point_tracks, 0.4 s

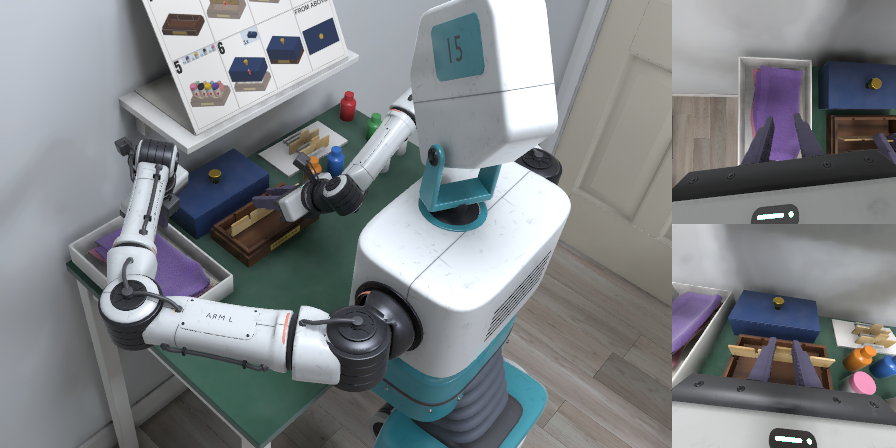R -153 -56 1606, -64 -1 77, 67 -48 56, 30. L -355 11 1447, -23 46 86, 57 -65 50, 37. Base. Camera 1194, 8 -71 -70
0: (298.0, 195.9, 1.514)
1: (255.9, 202.2, 1.592)
2: (272.7, 191.6, 1.620)
10: (153.7, 198.5, 1.344)
11: (162.5, 219.1, 1.462)
12: (142.3, 238.3, 1.433)
base: (0.000, 0.000, 0.000)

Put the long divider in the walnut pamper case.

0: (297.9, 198.7, 1.519)
1: (257.3, 203.9, 1.600)
2: (271.2, 195.1, 1.623)
